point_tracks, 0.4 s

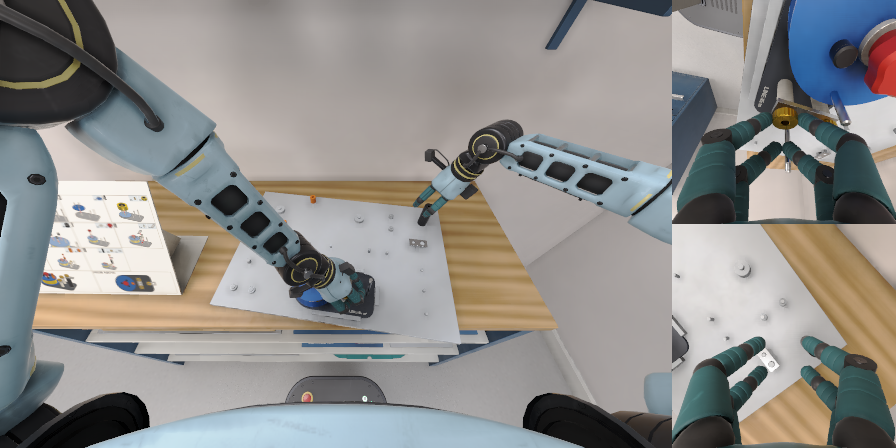R 249 -56 609, -21 43 88, 71 -55 44, 37, tips 19 -27 131, 19 27 131, -19 27 131, -19 -27 131. L 38 153 518, 47 46 75, -23 -76 60, 24, tips 18 21 131, 19 -19 131, -19 -10 131, -19 6 131. Base. Head 0 52. Camera 586, 0 -62 -78
0: (456.8, 174.8, 0.503)
1: (420.9, 207.8, 0.596)
2: (432.1, 197.0, 0.621)
3: (0.019, -0.027, 0.131)
4: (0.019, 0.027, 0.131)
5: (-0.019, 0.027, 0.131)
6: (-0.019, -0.027, 0.131)
10: (325.4, 274.4, 0.427)
11: (349.0, 280.4, 0.531)
12: (354.2, 298.3, 0.505)
13: (0.018, 0.021, 0.131)
14: (0.019, -0.019, 0.131)
15: (-0.019, -0.010, 0.131)
16: (-0.019, 0.006, 0.131)
base: (0.000, 0.000, 0.000)
head: (0.001, 0.899)

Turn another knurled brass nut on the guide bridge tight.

5: (-0.019, 0.028, 0.132)
10: (325.4, 274.4, 0.428)
11: (350.2, 284.3, 0.526)
12: (353.0, 294.1, 0.511)
13: (0.018, -0.003, 0.120)
14: (0.019, 0.016, 0.112)
15: (-0.019, 0.024, 0.109)
16: (-0.019, -0.028, 0.107)
